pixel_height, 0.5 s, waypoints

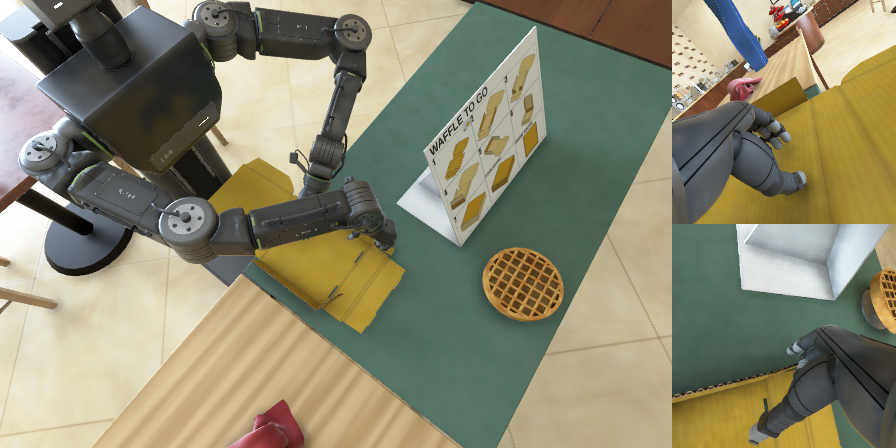R 19 776 314, -36 93 -3, 93 37 8, 61, tips 12 -11 103, 13 89 104, 5 37 63, -8 34 56, -18 33 51. L -160 805 365, -23 95 -20, 32 27 91, 36, tips 13 -16 104, 18 -65 105, 3 -64 105, -11 -65 102, -23 -67 92. Base. Camera 826, -8 91 41, 100 8 0

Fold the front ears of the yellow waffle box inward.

R349249061500500500500t500500500i500500500m500500500r500500501 L299225016500500500517t497516500i500499500m500500500r500500500l500500500 B500500500
